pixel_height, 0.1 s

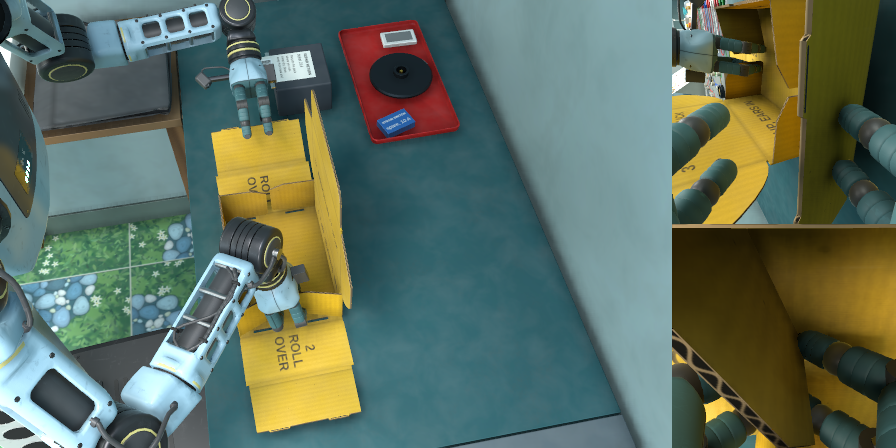R -83 1005 511, 17 98 5, -21 -1 98, 0, tips 18 -1 123, 19 14 127, -19 7 126, -19 -8 126. L -144 908 805, 18 46 -87, -9 89 45, 59, tips 19 38 131, 19 -38 132, -19 -37 131, -19 38 131. Base. Camera 1022, -1 83 56, 100 1 0

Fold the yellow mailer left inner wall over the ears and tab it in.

R289314005498500498500t500505498i500493500m500492495r500513493 L258136149480500496499t500499500i500500500m500500500r500499500 B500500500
